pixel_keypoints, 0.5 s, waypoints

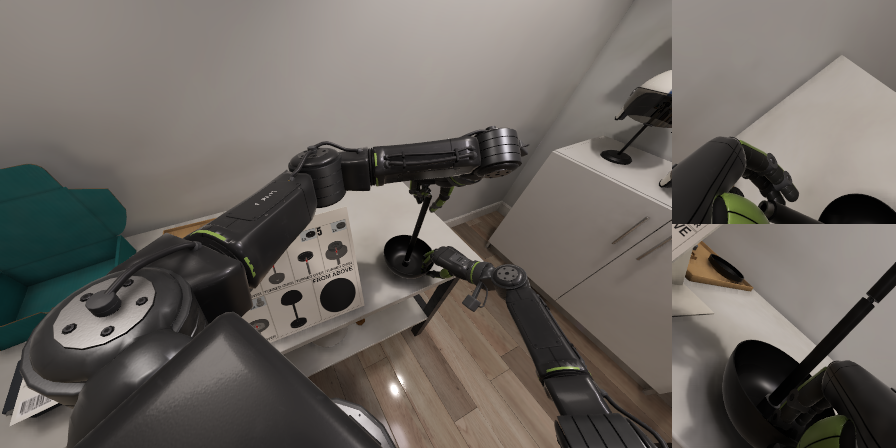R 275 140 726, -22 43 87, -57 -79 24, 0, tips 14 38 124, 23 50 125, 7 52 126, -10 43 56, -22 41 51. L 230 -53 603, 1 69 72, 42 66 -63, 22, tips 15 -28 125, 24 -65 125, 7 -65 125, -9 -40 66, -22 -39 60. Base. Head 37 46. Camera 673, 0 -69 -73

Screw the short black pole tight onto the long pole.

R615549499593574498586561501t502512496i499494497m500496498r500500500l500500500 L604401500595466517583462484t500494499i500507500m500507500r500500500l500500500
